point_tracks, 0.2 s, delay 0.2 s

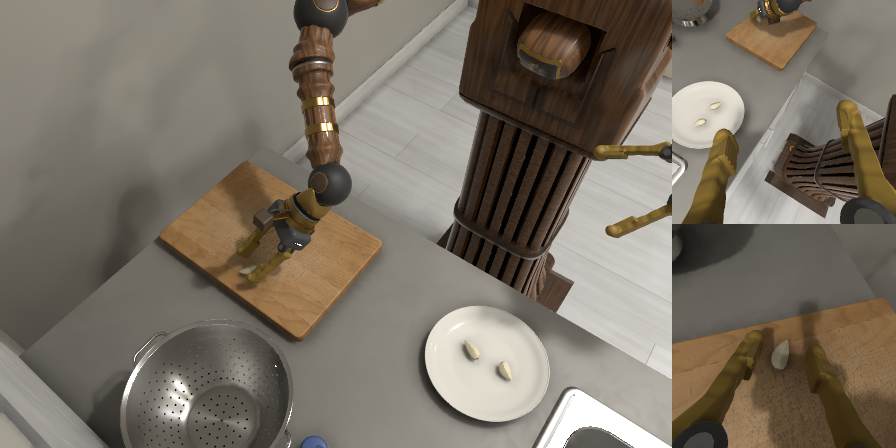R -150 68 992, -67 64 38, -39 -73 56, 42. L 387 -47 783, -73 18 66, -3 -97 23, 100. Camera 1796, -2 -60 -80
0: (294.0, 218.0, 0.947)
1: (256.1, 274.9, 0.974)
2: (245.5, 247.9, 1.009)
10: (709.5, 168.9, 0.705)
11: (603.3, 149.8, 0.797)
12: (616.0, 231.4, 0.769)

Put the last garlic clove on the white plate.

0: (292.3, 222.5, 0.956)
1: (252.5, 272.5, 0.991)
2: (246.9, 258.6, 1.009)
10: (709.8, 168.8, 0.704)
11: (603.5, 149.8, 0.797)
12: (616.1, 231.4, 0.769)
